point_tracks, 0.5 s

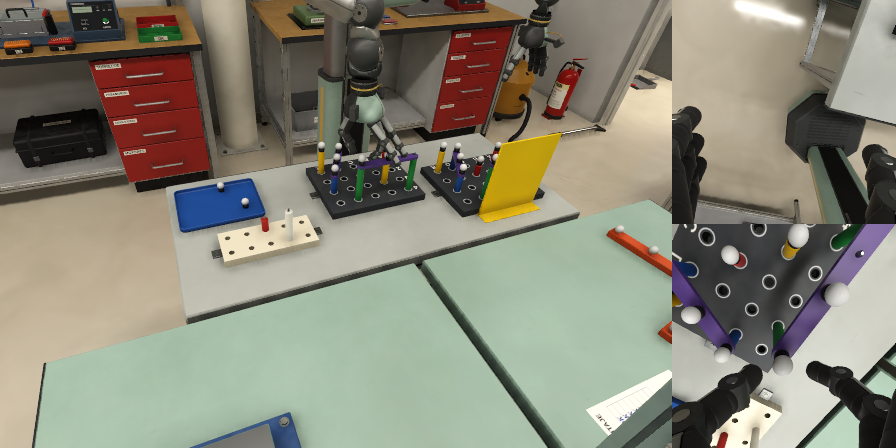R 65 -176 1012, 2 78 63, 87 29 -39, 35, tips 0 -27 145, 23 97 134, 0 26 146, -23 98 133. L 600 -489 1354, -4 76 65, -85 31 -42, 126, tips 0 76 145, 23 -74 147, 0 -74 147, -23 -74 147. Base. Camera 1540, 4 -76 -65
0: (362.8, 102.3, 0.937)
1: (351.6, 147.5, 1.023)
2: (372.3, 152.6, 1.001)
3: (0.000, -0.027, 0.145)
4: (0.023, 0.097, 0.134)
5: (0.000, 0.026, 0.146)
6: (-0.023, 0.098, 0.133)
10: (533.8, 32.7, 1.276)
11: (505.3, 75.5, 1.323)
12: (535.3, 68.2, 1.385)
13: (0.000, 0.076, 0.145)
14: (0.023, -0.074, 0.147)
15: (0.000, -0.074, 0.147)
16: (-0.023, -0.074, 0.147)
base: (0.000, 0.000, 0.000)

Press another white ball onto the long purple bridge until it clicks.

0: (328.7, 104.6, 0.933)
1: (320.2, 149.8, 1.018)
2: (340.4, 154.9, 0.997)
3: (0.000, -0.028, 0.145)
4: (0.023, 0.102, 0.129)
6: (-0.023, 0.103, 0.129)
10: (533.8, 32.7, 1.276)
11: (505.2, 75.5, 1.323)
12: (535.3, 68.2, 1.385)
